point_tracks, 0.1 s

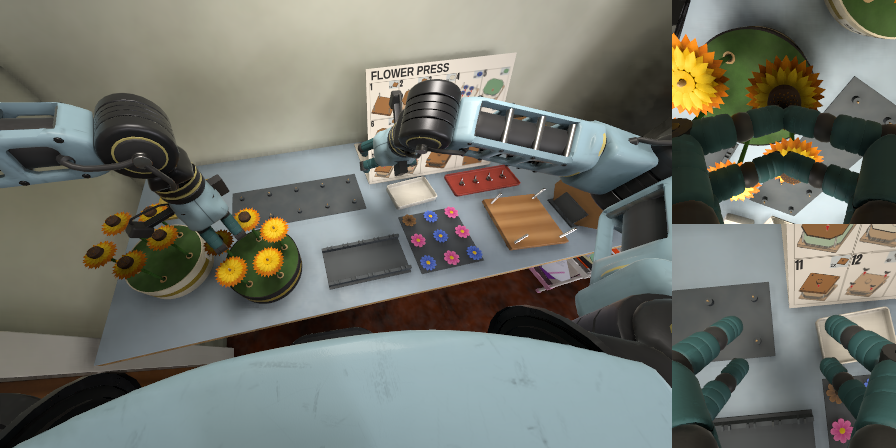R 106 -148 513, -7 -4 100, 99 -11 6, 58, tips 19 -37 131, 19 37 131, -19 37 131, -19 -37 131. L -214 18 434, 0 51 86, -69 -62 37, 0, tips 19 5 109, 19 -6 109, -19 -6 109, -19 6 109. Base. Camera 549, 0 -51 -86
0: (400.0, 142.0, 0.393)
1: (364.4, 160.1, 0.510)
2: (397.7, 157.0, 0.515)
3: (0.019, -0.037, 0.131)
4: (0.019, 0.037, 0.131)
5: (-0.019, 0.037, 0.131)
6: (-0.019, -0.037, 0.131)
10: (189.4, 193.8, 0.330)
11: (221.6, 229.0, 0.437)
12: (226.9, 235.6, 0.430)
13: (0.019, 0.005, 0.109)
14: (0.019, -0.006, 0.109)
15: (-0.019, -0.006, 0.109)
16: (-0.019, 0.006, 0.109)
base: (0.000, 0.000, 0.000)

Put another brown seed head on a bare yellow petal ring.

0: (400.4, 142.1, 0.393)
1: (364.7, 160.1, 0.510)
2: (397.9, 157.0, 0.515)
3: (0.019, -0.037, 0.132)
4: (0.019, 0.037, 0.132)
5: (-0.019, 0.037, 0.132)
6: (-0.019, -0.037, 0.132)
10: (187.7, 192.8, 0.326)
11: (220.6, 228.5, 0.433)
12: (226.0, 235.2, 0.426)
13: (0.019, 0.002, 0.106)
14: (0.019, -0.002, 0.105)
15: (-0.019, -0.001, 0.105)
16: (-0.019, 0.001, 0.104)
